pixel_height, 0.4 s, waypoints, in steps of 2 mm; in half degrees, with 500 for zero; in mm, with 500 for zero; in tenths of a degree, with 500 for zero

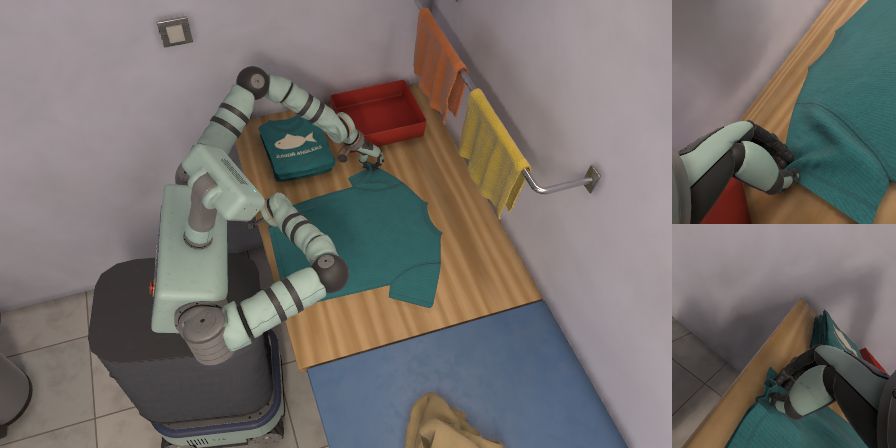R -194 1452 1037, 0 100 0, -20 0 98, 11, tips 13 29 103, 17 51 105, 3 53 105. L 105 1452 1240, 0 100 0, -100 0 -9, 10, tips 13 -29 104, 17 -51 105, 4 -52 105. Base. Camera 2265, 0 82 57, 100 0 0

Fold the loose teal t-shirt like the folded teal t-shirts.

R272220406500501500490t505536480i499477488m500487494 L370167406500500500490t504467483i499521490m500512495 B501501500
